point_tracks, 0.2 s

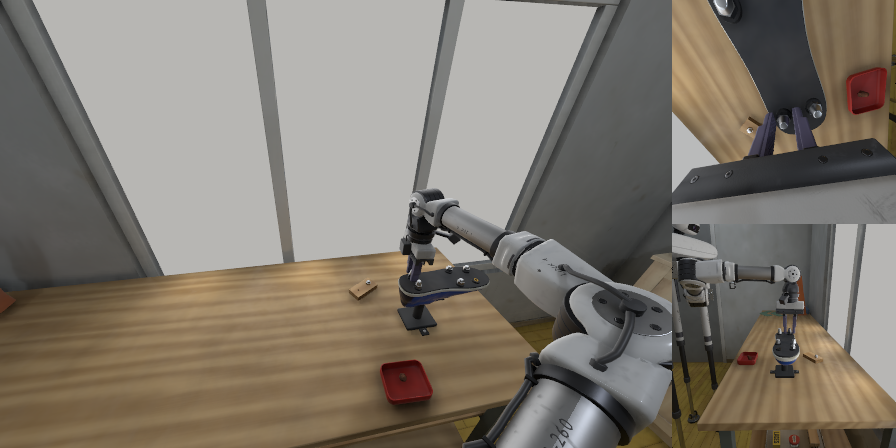R 223 144 665, 1 88 48, 4 48 -87, 25. Base. Camera 628, 0 -87 -49
0: (418.4, 237.5, 0.607)
1: (409.0, 267.2, 0.685)
2: (414.0, 277.5, 0.646)
base: (0.000, 0.000, 0.000)

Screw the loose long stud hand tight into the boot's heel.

0: (418.1, 237.6, 0.607)
1: (405.5, 267.9, 0.682)
2: (417.0, 276.8, 0.648)
